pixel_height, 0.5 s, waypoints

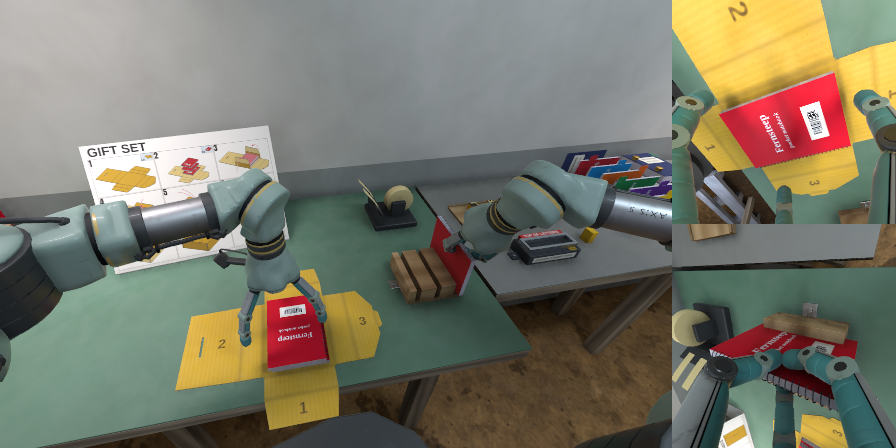R 260 436 469, -10 87 49, -35 43 -83, 6, tips 0 -10 145, 8 2 144, -12 8 147. L -104 482 343, 4 100 -7, -32 8 94, 141, tips 0 78 147, 68 -39 147, -68 -39 147. Base. Camera 552, 0 62 78, 100 0 0

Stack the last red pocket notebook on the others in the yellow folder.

R449230173514471497495t499513493i485502493m522482483 L259299115479463492499t500500500i500500500m500500500 B500500500
